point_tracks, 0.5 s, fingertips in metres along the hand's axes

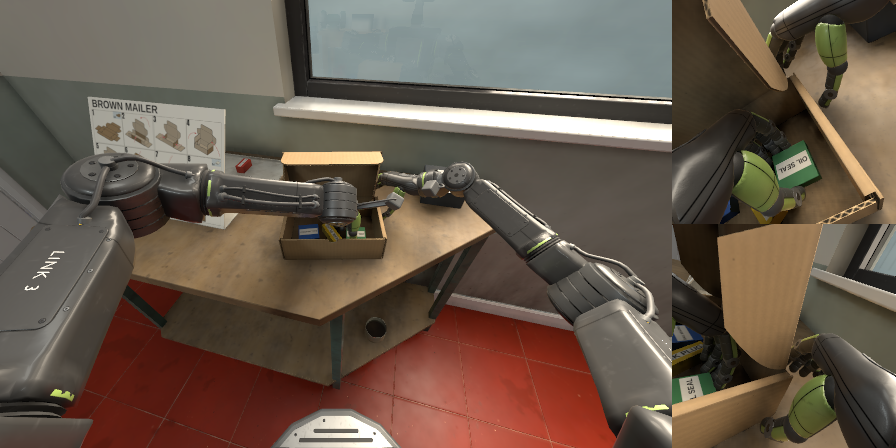R 104 -54 660, -50 60 62, -61 -76 25, 68, tips 15 5 124, 21 88 125, 4 88 125, -12 89 122, -27 90 109. L 44 22 617, 14 68 72, 1 72 -69, 45, tips 16 -14 124, 21 -73 126, 4 -74 126, -13 -66 122, -27 -68 109. Base. Head 0 44. Camera 461, 0 -72 -69
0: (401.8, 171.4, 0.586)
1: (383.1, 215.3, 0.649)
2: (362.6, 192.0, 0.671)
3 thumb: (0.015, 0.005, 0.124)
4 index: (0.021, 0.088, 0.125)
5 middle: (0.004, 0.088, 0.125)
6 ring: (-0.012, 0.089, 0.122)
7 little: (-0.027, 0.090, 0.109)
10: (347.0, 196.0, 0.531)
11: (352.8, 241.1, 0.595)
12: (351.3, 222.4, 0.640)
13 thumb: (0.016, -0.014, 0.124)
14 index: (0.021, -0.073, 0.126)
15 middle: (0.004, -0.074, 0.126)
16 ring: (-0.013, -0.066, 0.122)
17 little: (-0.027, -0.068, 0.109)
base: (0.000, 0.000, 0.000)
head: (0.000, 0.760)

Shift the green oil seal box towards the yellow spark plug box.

0: (401.7, 171.4, 0.586)
1: (383.0, 215.3, 0.649)
2: (362.5, 192.0, 0.671)
4 index: (0.021, 0.089, 0.125)
10: (346.2, 197.4, 0.533)
11: (352.6, 244.8, 0.591)
12: (349.9, 221.2, 0.647)
13 thumb: (0.015, -0.004, 0.124)
14 index: (0.021, -0.087, 0.126)
15 middle: (0.004, -0.086, 0.126)
16 ring: (-0.013, -0.079, 0.122)
17 little: (-0.027, -0.084, 0.109)
